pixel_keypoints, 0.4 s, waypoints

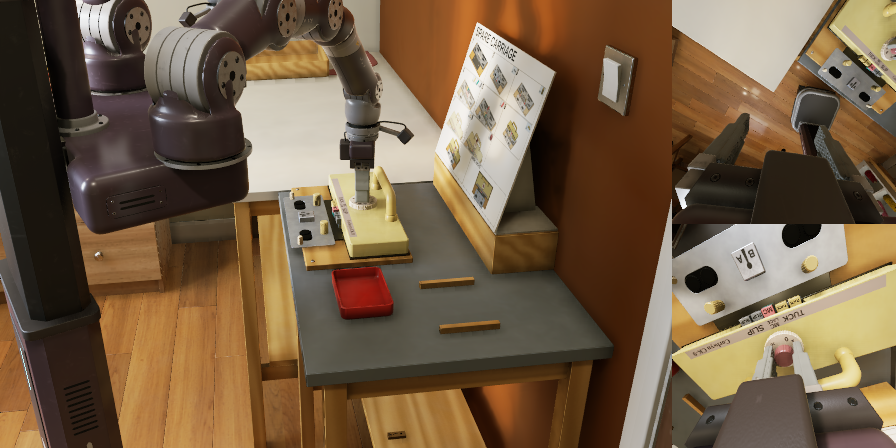R 55 -65 1515, 1 89 45, 6 -45 89, 26. L -228 -313 1552, 1 90 44, 52 37 -77, 94. Base. Camera 688, -1 -90 -45

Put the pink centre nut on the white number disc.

R525370500518455507533449492 L388194500 B500500500
